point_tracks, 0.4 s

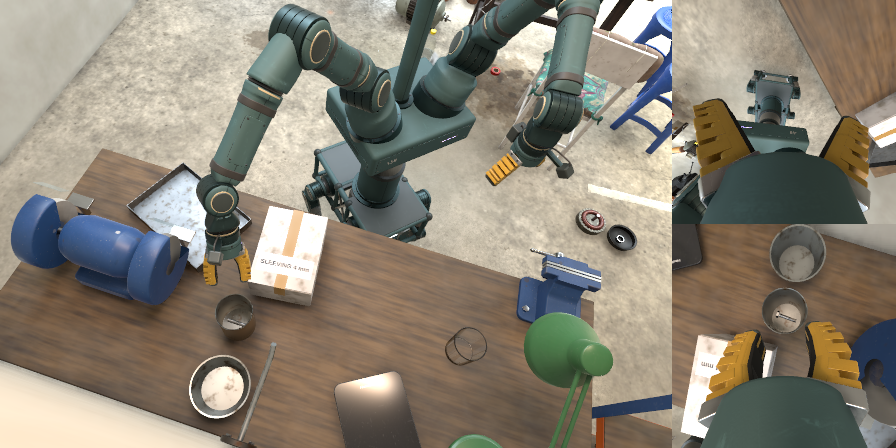R -234 113 960, -1 87 49, -98 9 -18, 45. L 402 -120 1005, -9 47 88, -88 38 -29, 87. Camera 1124, 9 -46 -88
0: (221.0, 227.4, 0.901)
1: (242.8, 273.3, 0.966)
2: (212.1, 276.7, 0.954)
10: (537.4, 136.9, 0.899)
11: (493.2, 178.6, 0.989)
12: (529.0, 162.5, 1.020)

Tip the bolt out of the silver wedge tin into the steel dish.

0: (208.5, 240.8, 0.959)
1: (226.4, 290.3, 1.000)
2: (197.4, 291.0, 0.993)
10: (537.3, 136.9, 0.899)
11: (493.1, 178.6, 0.989)
12: (529.0, 162.5, 1.020)
